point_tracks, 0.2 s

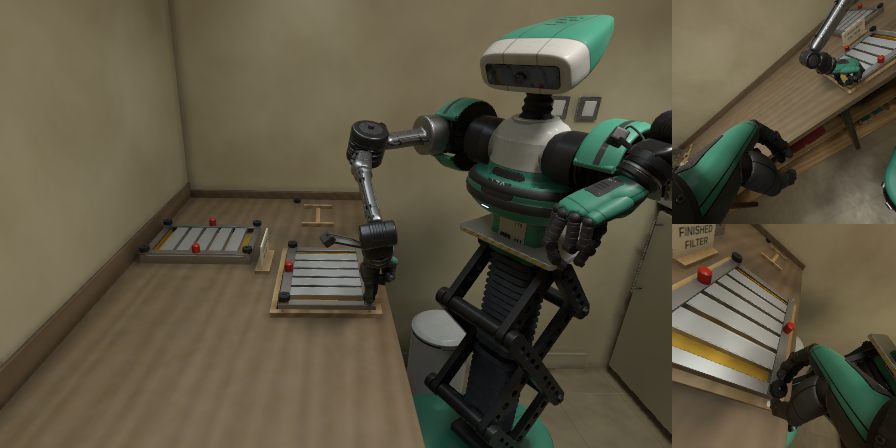R 79 162 994, -2 93 37, 17 -36 92, 30, tips 15 24 124, 23 69 126, 7 69 125, -10 40 66, -21 39 59. L 358 52 658, -1 92 39, 100 0 5, 16, tips 15 -31 125, 23 -61 126, 7 -62 126, -10 -40 66, -21 -39 59. Base. Camera 573, 3 -93 -38
0: (371.9, 246.0, 0.949)
1: (368.2, 298.9, 0.971)
2: (370.3, 287.8, 1.017)
3: (0.015, 0.024, 0.124)
4: (0.023, 0.069, 0.126)
5: (0.007, 0.069, 0.125)
6: (-0.010, 0.040, 0.066)
7: (-0.021, 0.039, 0.059)
10: (587.9, 181.9, 0.611)
11: (580.2, 257.1, 0.659)
12: (557.6, 257.2, 0.657)
13: (0.015, -0.031, 0.125)
14: (0.023, -0.061, 0.126)
15: (0.007, -0.062, 0.126)
16: (-0.010, -0.040, 0.066)
17: (-0.021, -0.039, 0.059)
base: (0.000, 0.000, 0.000)

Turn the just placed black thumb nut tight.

0: (371.8, 246.1, 0.949)
1: (368.0, 298.1, 0.974)
2: (370.3, 288.5, 1.014)
3: (0.015, 0.026, 0.124)
4: (0.023, 0.064, 0.126)
5: (0.007, 0.064, 0.125)
6: (-0.010, 0.040, 0.065)
10: (587.8, 181.8, 0.612)
11: (580.2, 257.0, 0.659)
12: (557.5, 257.2, 0.657)
17: (-0.021, -0.039, 0.058)
